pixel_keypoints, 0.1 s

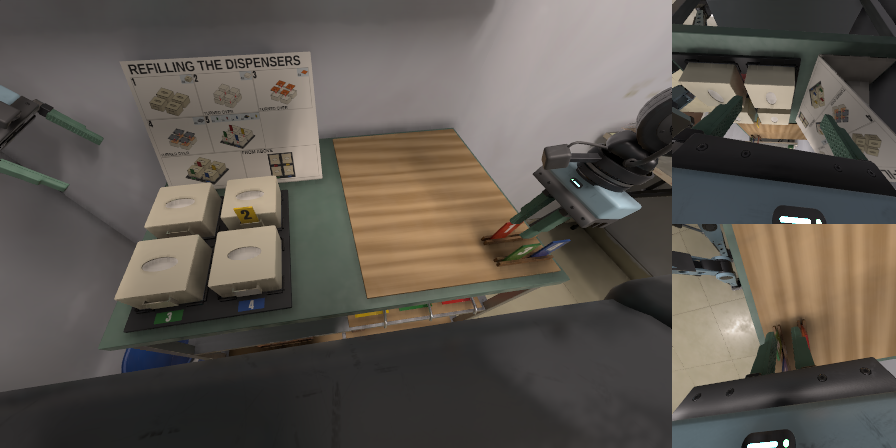R 347 3 412, -20 58 79, -14 -82 56, 22. L -490 -122 424, 57 41 72, 1 -87 49, 110. Base. Head -8 55. Camera 1303, 0 -57 -82

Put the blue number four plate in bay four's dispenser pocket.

R804436496729521497713492498 L138330501 B500500500
